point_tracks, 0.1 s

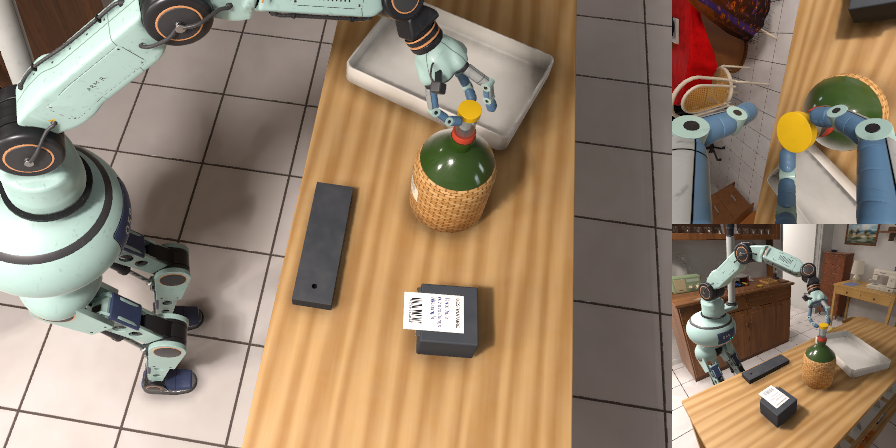R 243 -209 1308, 59 62 51, -63 -4 77, 55, tips 0 -38 147, 28 21 145, -27 20 145. Base. Camera 1381, 0 -49 -87
0: (436.6, 55.3, 1.247)
1: (488.5, 103.4, 1.279)
2: (455.7, 107.2, 1.337)
3: (0.000, -0.038, 0.147)
4: (0.028, 0.021, 0.145)
5: (-0.027, 0.020, 0.145)
base: (0.000, 0.000, 0.000)

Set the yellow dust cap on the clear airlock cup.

0: (440.2, 50.3, 1.237)
1: (491.0, 100.5, 1.271)
2: (455.5, 104.1, 1.330)
4: (0.032, 0.019, 0.146)
5: (-0.031, 0.019, 0.146)
